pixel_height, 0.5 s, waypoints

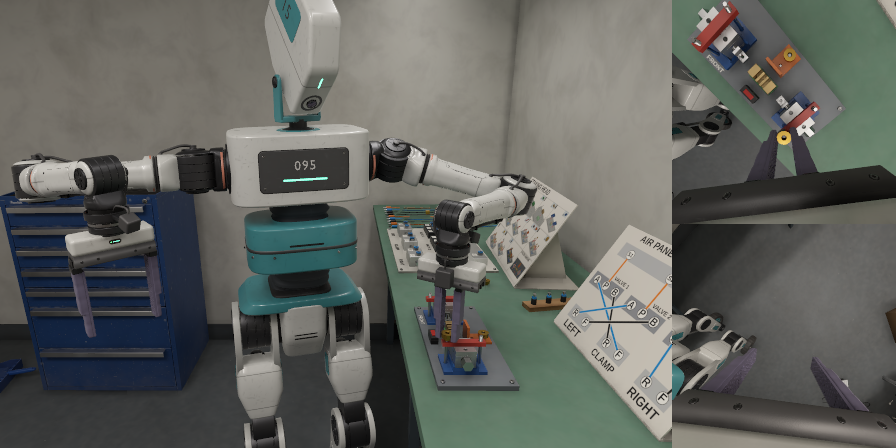R -384 394 735, 0 100 0, -77 0 -63, 100. L 230 510 868, 1 100 0, 82 0 -57, 23. Base. Camera 602, 0 29 96, 100 2 0

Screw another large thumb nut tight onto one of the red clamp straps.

R123317209 L446333090501630501490 B500500500
